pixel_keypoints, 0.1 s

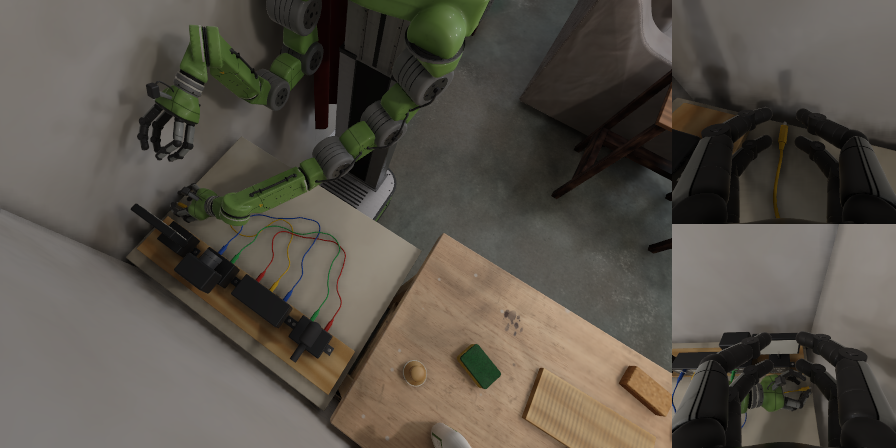R -407 -170 756, -51 84 20, -83 -54 17, 27, tips 18 -21 146, 18 21 146, -18 21 147, -18 -21 147. L -482 -70 1030, -84 -12 54, 34 -88 34, 26, tips 18 21 146, 18 -21 147, -18 -22 147, -18 21 146. Base. Camera 1007, 4 -35 -93

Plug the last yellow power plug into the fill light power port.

R345318500330395501318382499m500500500r500499500 L370468500349457497344473500t500500500i500500500m500500500r500500500 B500500500
